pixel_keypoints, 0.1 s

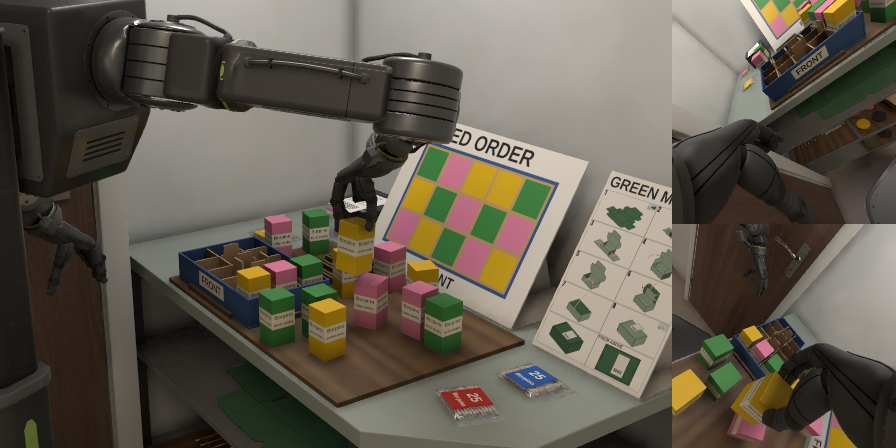R 30 -5 1497, 2 95 31, -73 -20 66, 37, tips 13 11 105, 20 61 105, 5 61 105, -8 33 51, -18 33 45. L -436 100 1613, -5 96 26, -67 16 -72, 81, tips 13 10 103, 18 -89 104, 3 -90 105, -11 -90 102, -24 -88 86. Base. Camera 678, 0 -94 -33

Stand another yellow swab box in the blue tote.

R486369535497481536480473531t500507499i499497500m500497499r500501499l500500500 L241484500216596500267577500 B500500500
